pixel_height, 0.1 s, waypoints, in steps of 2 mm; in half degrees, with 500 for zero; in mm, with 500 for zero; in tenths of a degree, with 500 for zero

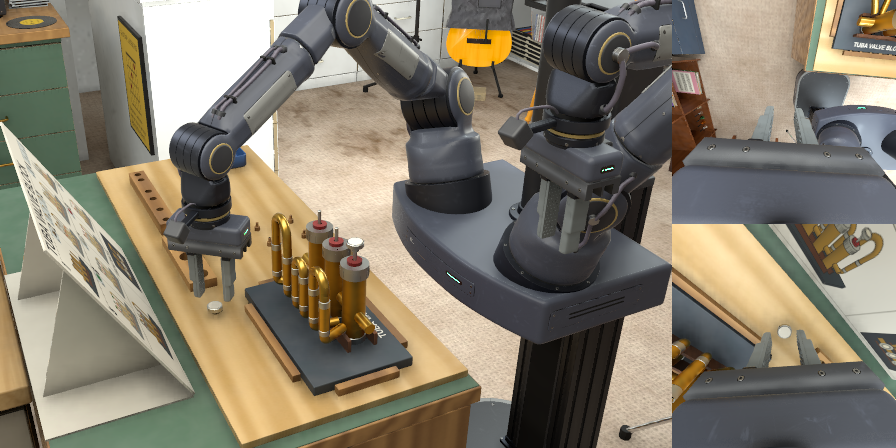R -177 669 1011, 0 100 0, -97 0 25, 36. L 259 459 813, 0 100 0, -44 0 90, 29. Base. Camera 1583, 0 48 88, 100 -1 0

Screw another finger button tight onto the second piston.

R212290456500500500500 L557233562500500500500
